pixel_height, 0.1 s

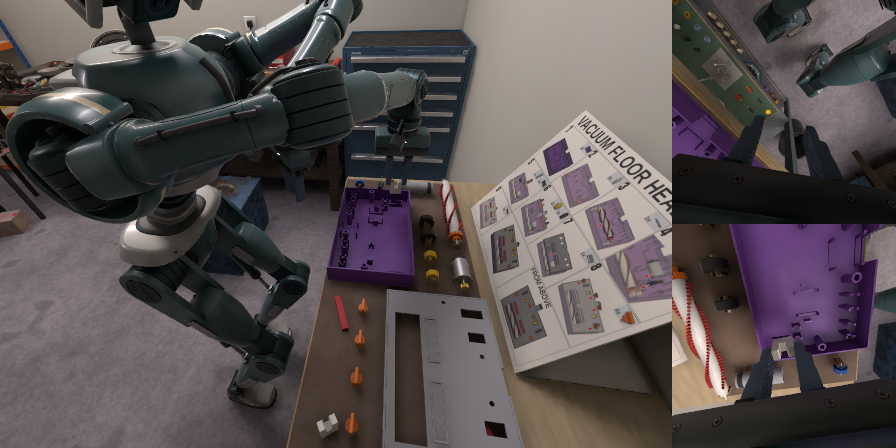R 128 399 606, -1 100 0, -100 -1 7, 25. L -115 416 596, 0 100 0, -52 0 85, 48. Base. Camera 507, -3 66 75, 100 4 0

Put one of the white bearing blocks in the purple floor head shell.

R398176102500508499496 L294190091 B500500500
